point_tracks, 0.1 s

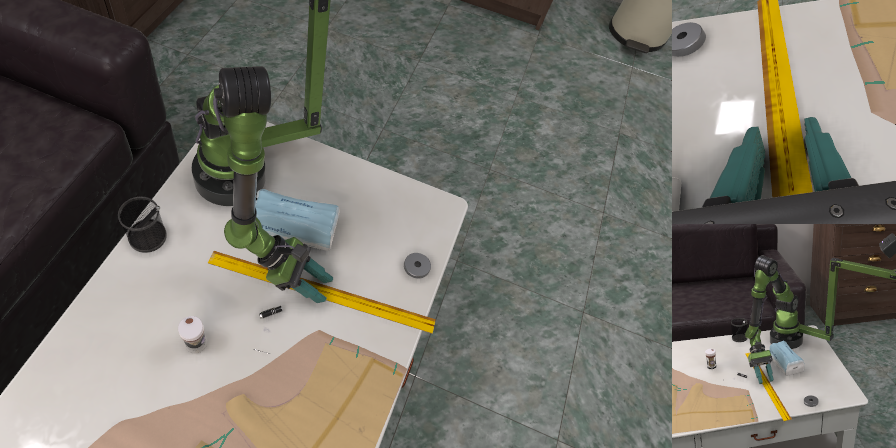R -30 135 1186, 69 56 46, -29 80 -53, 39. Camera 1091, 8 -53 -84
0: (279.3, 256.6, 1.130)
1: (324.8, 275.0, 1.202)
2: (316.5, 298.7, 1.170)

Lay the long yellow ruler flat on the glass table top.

0: (279.7, 257.2, 1.131)
1: (324.7, 276.6, 1.202)
2: (316.8, 298.6, 1.173)
